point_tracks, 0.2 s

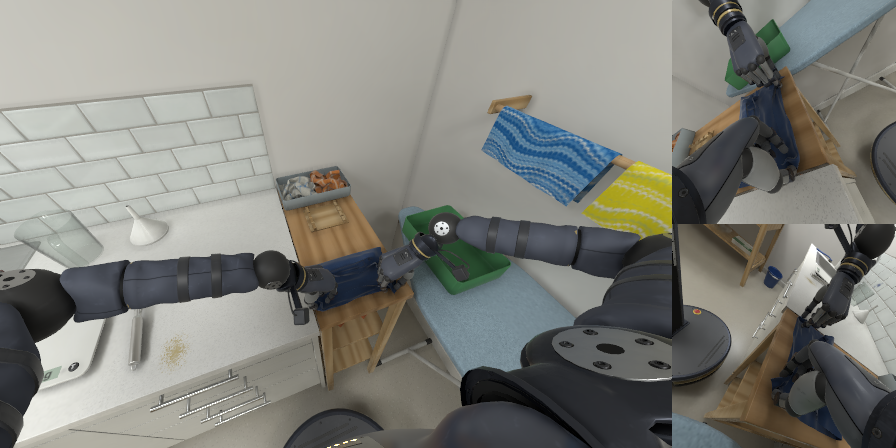R 152 175 647, 0 70 72, -97 18 -18, 9, tips 15 29 124, 15 64 125, 6 44 74, -10 40 66, -21 39 59. L -39 206 616, -6 72 69, -87 30 -39, 11, tips 15 -29 124, 15 -66 125, 7 -44 75, -10 -41 66, -21 -39 59. Base. Head -20 46. Camera 1512, 0 -70 -72
0: (398.9, 261.2, 0.561)
1: (395.3, 285.3, 0.650)
2: (385.4, 287.7, 0.644)
3: (0.015, 0.029, 0.124)
4: (0.015, 0.064, 0.125)
5: (0.006, 0.044, 0.074)
6: (-0.010, 0.040, 0.066)
7: (-0.021, 0.039, 0.059)
10: (321.2, 275.4, 0.533)
11: (315.0, 304.0, 0.610)
12: (325.4, 299.0, 0.622)
13: (0.015, -0.029, 0.124)
14: (0.015, -0.066, 0.125)
15: (0.007, -0.044, 0.075)
16: (-0.010, -0.041, 0.066)
17: (-0.021, -0.039, 0.059)
base: (0.000, 0.000, 0.000)
head: (-0.350, 0.797)

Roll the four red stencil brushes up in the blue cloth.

0: (398.8, 261.3, 0.561)
1: (394.4, 285.7, 0.649)
2: (386.1, 287.7, 0.645)
3: (0.015, 0.032, 0.124)
4: (0.016, 0.059, 0.125)
5: (0.007, 0.043, 0.073)
7: (-0.021, 0.039, 0.058)
10: (321.2, 275.6, 0.534)
11: (316.1, 303.7, 0.612)
12: (325.2, 299.3, 0.622)
13: (0.015, -0.031, 0.124)
14: (0.015, -0.063, 0.125)
15: (0.007, -0.043, 0.074)
16: (-0.010, -0.041, 0.065)
